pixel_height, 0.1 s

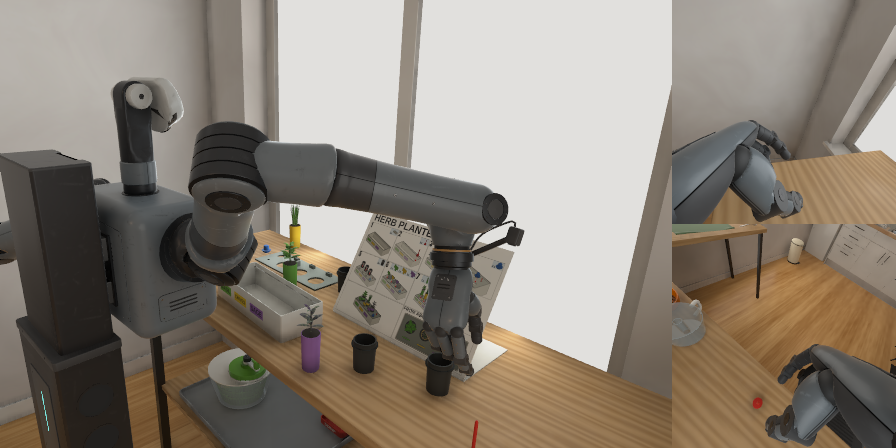R 217 398 639, 39 90 20, -52 39 -76, 28, tips 17 16 123, 26 77 125, 6 44 75, -13 40 67. L -545 511 1518, 57 67 48, 68 -5 -73, 29, tips 17 -15 123, 26 -77 125, 6 -44 75, -13 -40 67. Camera 616, 1 29 96, 100 -3 0

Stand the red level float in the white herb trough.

R462358204486489498501t500500500i500500500m500500500r500500500 L171231106500500500501t500500500i500500500m500500499r500501500
